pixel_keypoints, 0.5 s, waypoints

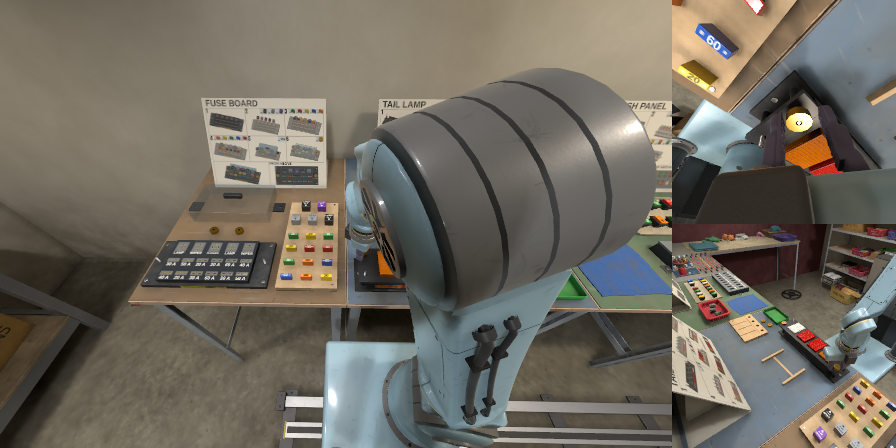R 64 79 597, 0 65 76, 53 -64 56, 35. Base. Camera 576, 0 -66 -76

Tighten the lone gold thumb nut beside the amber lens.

R527495510517544526529537491 B500500500
